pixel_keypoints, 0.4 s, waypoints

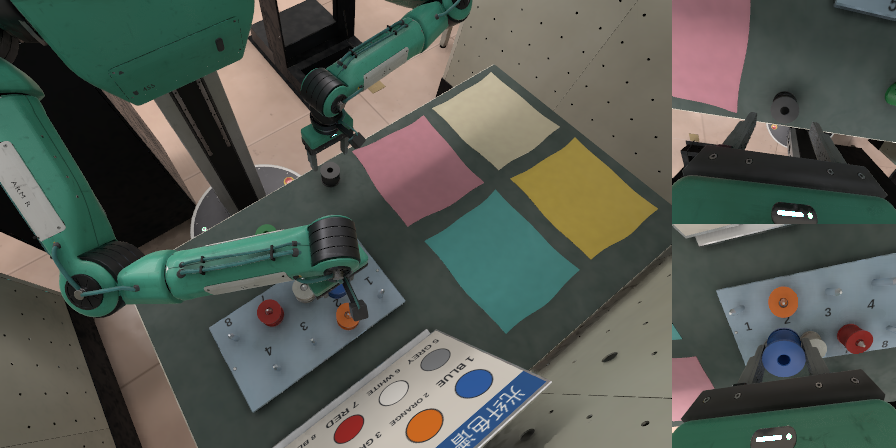R 1 120 702, 2 42 91, -82 52 -22, 51. L -17 -165 863, 2 42 91, -83 52 -22, 78. Base. Camera 1610, -2 -42 -91

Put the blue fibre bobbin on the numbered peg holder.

R555558503561573501535600503 L490350500 B500500500
